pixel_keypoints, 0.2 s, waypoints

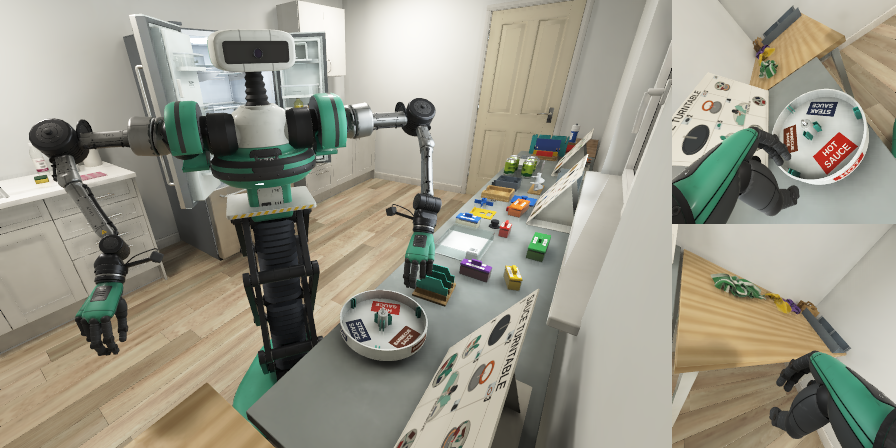R -503 272 721, 6 96 26, 10 26 -96, 29, tips 15 25 124, 23 69 125, 7 69 126, -10 40 66, -22 39 60. L 223 159 911, 7 90 42, 39 -41 82, 36, tips 15 -21 124, 24 -72 126, 7 -72 125, -10 -40 66, -21 -39 60. Base. Camera 674, -4 -90 -43

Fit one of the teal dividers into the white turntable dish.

R268605499287666495276684504t500500500i500500500m500500500r500500500l500500499 L587520526586566521582579532t500500500i500499500m500500500r500500500l500500500 B500500500
